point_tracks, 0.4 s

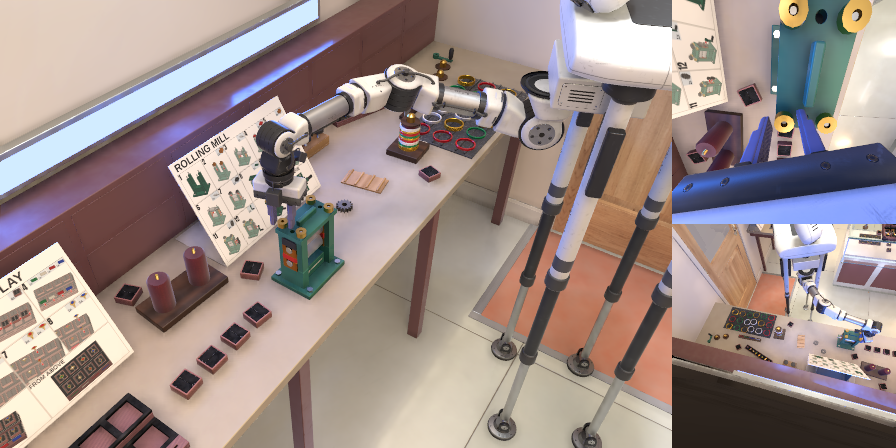R -125 -8 1382, 0 75 66, 95 20 -23, 33. Base. Camera 1110, 0 -75 -66
0: (278.2, 178.3, 1.303)
1: (271.0, 217.4, 1.388)
2: (292.3, 221.8, 1.376)
base: (0.000, 0.000, 0.000)

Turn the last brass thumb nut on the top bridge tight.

0: (278.0, 178.4, 1.303)
1: (269.8, 217.2, 1.388)
2: (293.4, 222.0, 1.375)
